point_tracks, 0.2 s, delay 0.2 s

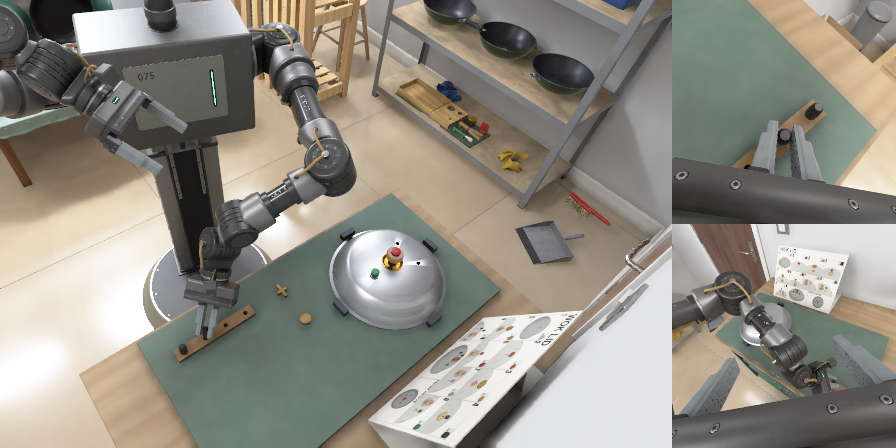R -303 -141 834, 76 51 40, -14 73 -67, 110. L -300 245 1063, -21 97 16, -97 -22 5, 16. Base. Camera 1904, 10 -63 -77
0: (102.4, 103.4, 0.785)
1: (179.5, 123.5, 0.877)
2: (151.9, 167.9, 0.790)
10: (213.1, 280.2, 1.044)
11: (196.9, 327.9, 1.064)
12: (211.9, 331.4, 1.062)
base: (0.000, 0.000, 0.000)

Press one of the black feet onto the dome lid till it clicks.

0: (102.7, 103.2, 0.785)
1: (179.7, 123.3, 0.877)
2: (152.1, 167.7, 0.790)
10: (231.8, 255.1, 1.009)
11: (221.1, 306.7, 1.028)
12: (230.1, 308.0, 1.028)
